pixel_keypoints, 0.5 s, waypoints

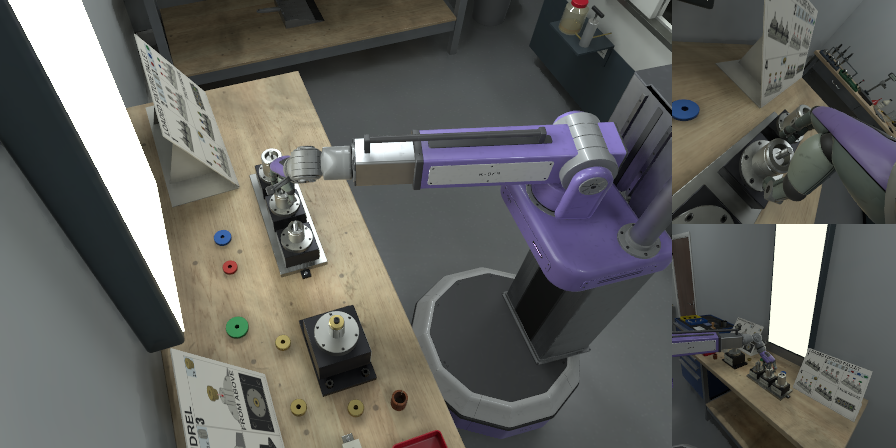R -133 -86 1432, 0 58 82, -50 -71 50, 62, tips 15 9 122, 24 86 123, 6 86 123, -8 30 74, -18 31 66. Base. Camera 2092, 0 -58 -82

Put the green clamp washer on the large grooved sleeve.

R431416450448482453426447454t500499500i500501500m500502500r500501504l500501505 B500500500
